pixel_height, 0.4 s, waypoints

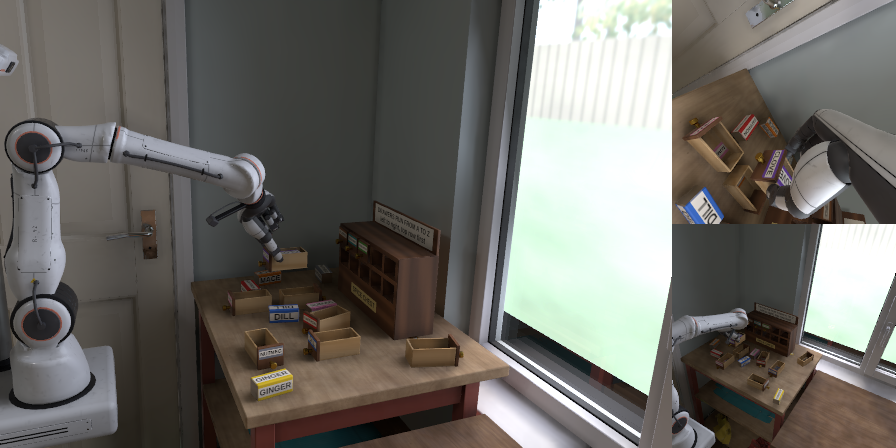R -154 436 1396, 48 85 21, -40 0 92, 29, tips 21 32 177, 21 101 178, 9 64 89, -14 61 79, -31 59 72. Base. Camera 600, 1 25 97, 100 -3 0

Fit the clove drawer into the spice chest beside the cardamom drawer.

R317253188500501499485t502527494i504472493m500500500r500500500l501500500
